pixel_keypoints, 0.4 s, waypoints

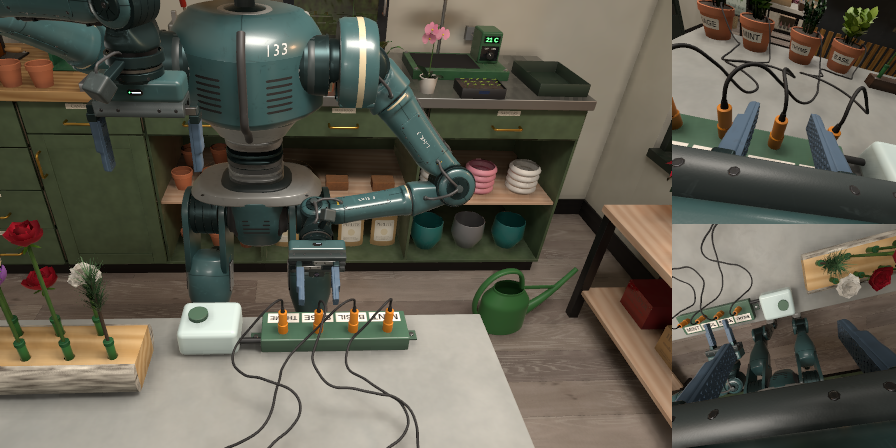R -252 -87 703, -4 83 56, -100 0 -7, 110. L -32 135 941, 6 75 -66, -100 0 -8, 52. Base. Camera 1562, 4 -83 -56

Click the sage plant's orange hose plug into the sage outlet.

R303277500 L480496473460572471504571472 B500500500
